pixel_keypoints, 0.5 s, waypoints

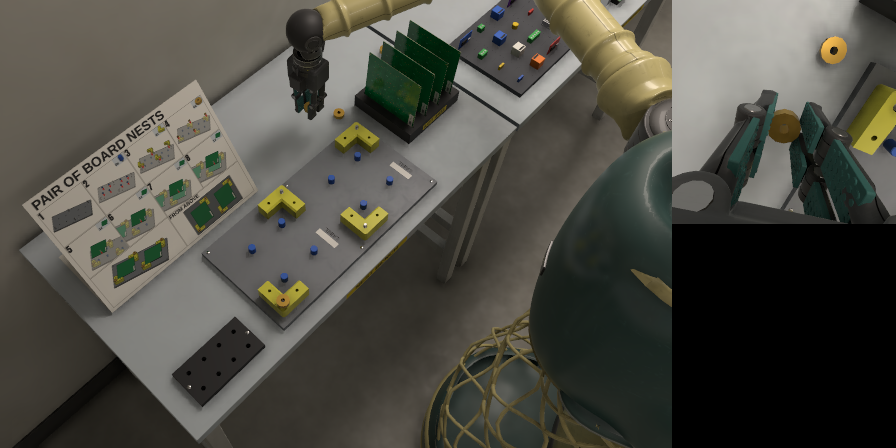R -62 -281 1603, -1 51 86, 81 51 -30, 24. Base. Camera 1317, 0 -50 -86

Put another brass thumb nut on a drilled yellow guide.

R459309466454364462469358475 B500500500
